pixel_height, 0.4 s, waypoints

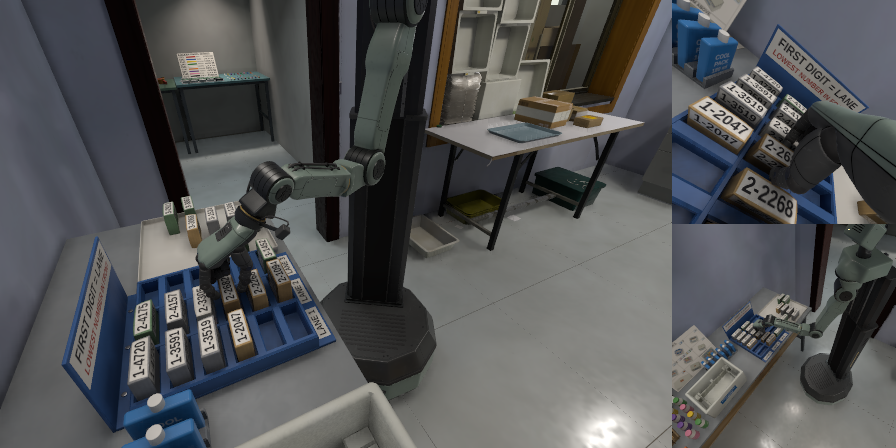R -243 506 526, -4 100 0, -90 -4 -43, 21, tips 19 29 148, 20 84 150, 8 54 76, -13 52 68. Base. Camera 587, 0 54 84, 100 1 0

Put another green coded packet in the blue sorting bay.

R226285091500500500501t500499500i500499500m500500500r500500500 B500500500
